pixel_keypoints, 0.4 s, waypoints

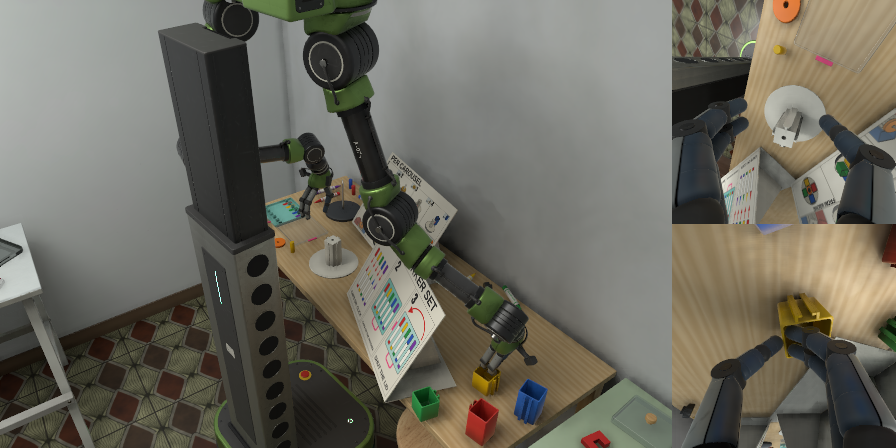R 402 361 1424, -14 75 65, -78 32 -54, 3, tips 0 -10 146, 12 10 147, -12 11 146. L -67 -42 1851, -15 91 38, 65 -20 74, 79, tips 0 49 145, 12 -48 147, -12 -47 147. Base. Camera 1169, -3 -83 -56

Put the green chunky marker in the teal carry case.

R650666470642706474630716468t500489500i500511500m500508500 L484428500490475502468484498t500501500i500500500m500500500 B500501500
